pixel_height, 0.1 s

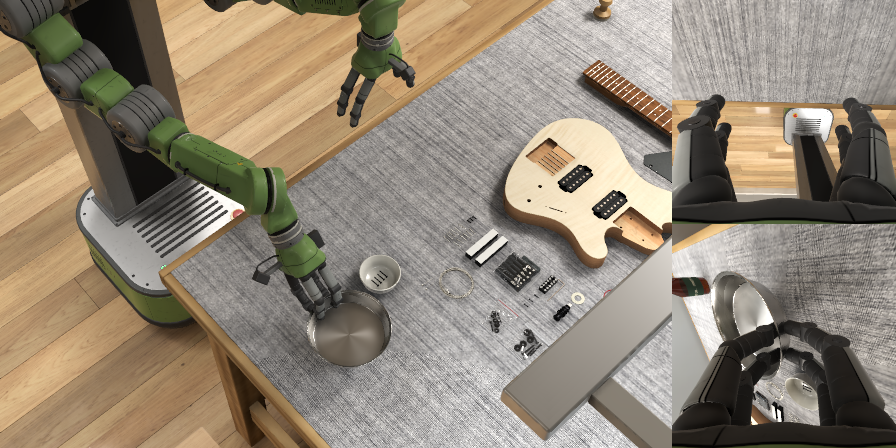R -51 1446 797, 39 81 -44, -54 58 61, 0, tips 18 -6 146, 18 7 146, -18 7 145, -18 -6 146. L 50 1330 1196, 0 100 0, -75 0 -66, 126, tips 18 74 147, 18 -74 147, -18 -74 147, -18 74 147. Camera 1523, -2 83 56, 100 2 0

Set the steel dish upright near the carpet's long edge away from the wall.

R322295078499508499500t501531478i500459469m500460470r500541467 L375095193500500500500
